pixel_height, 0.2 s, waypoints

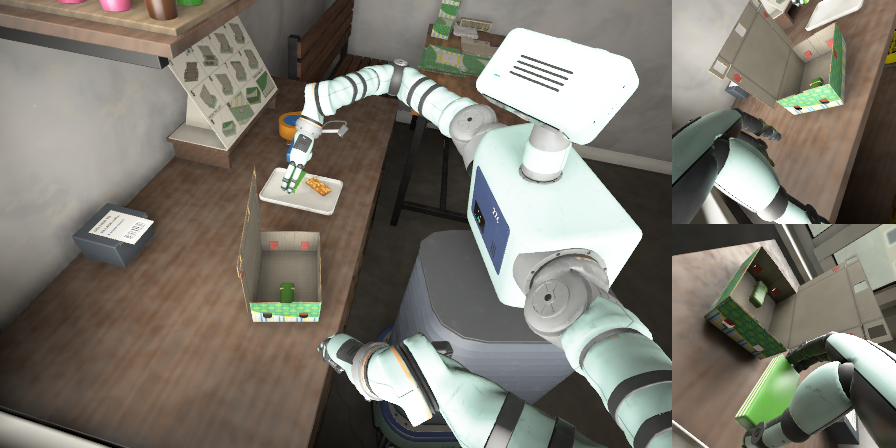R -58 587 726, -22 97 4, -30 -2 -95, 70, tips 13 -1 105, 18 82 106, 3 82 105. L 55 557 231, 0 100 0, 72 0 -69, 60, tips 13 10 103, 13 -89 104, 5 -36 62. Base. Camera 725, 6 71 70, 100 -8 0

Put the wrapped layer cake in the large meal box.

R292181137501482501486t501518501i500489501m500494500 L342370168500500500501t501501500i500500500m500500500 B500500500
